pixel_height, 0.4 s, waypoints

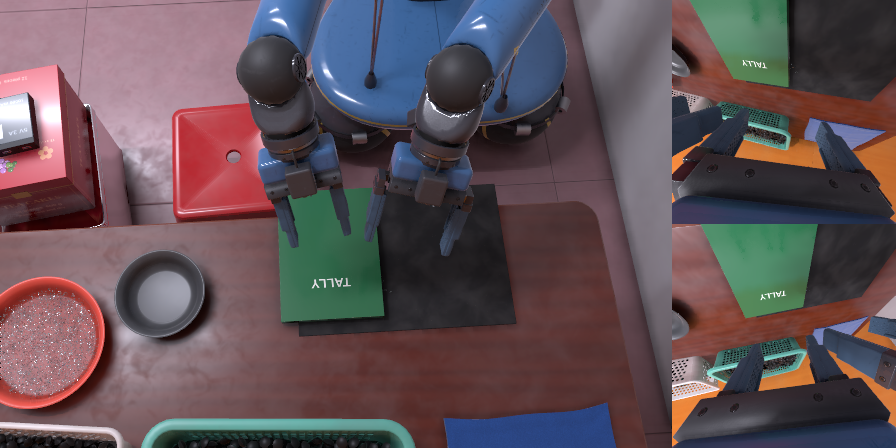R -23 793 286, 22 79 -56, 97 -14 19, 60. L 97 804 280, -20 79 -58, 98 14 -14, 94. Camera 961, 0 94 35, 100 0 0

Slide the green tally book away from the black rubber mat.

R319246092 L402253081
